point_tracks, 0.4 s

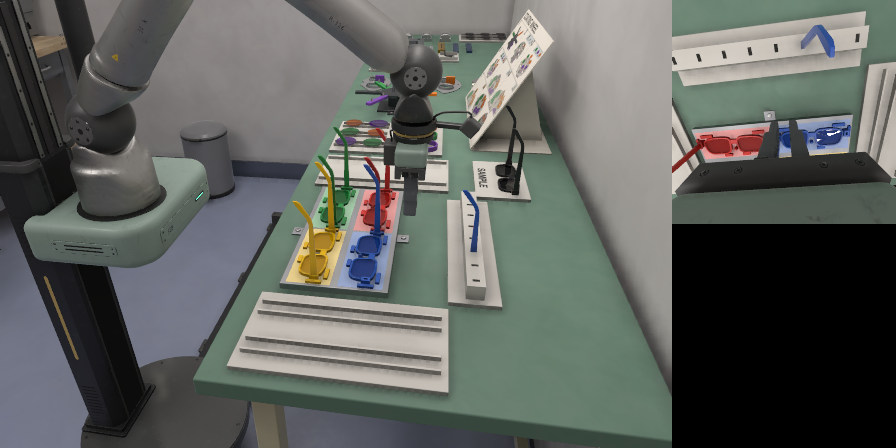R 126 -32 882, 4 86 51, -19 51 -84, 14. Camera 522, -3 -86 -51
0: (412.2, 137.0, 0.821)
1: (410.1, 199.2, 0.897)
2: (408.6, 208.9, 0.868)

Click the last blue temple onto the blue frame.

0: (447.4, 151.0, 0.784)
1: (442.6, 214.7, 0.859)
2: (442.6, 225.4, 0.830)
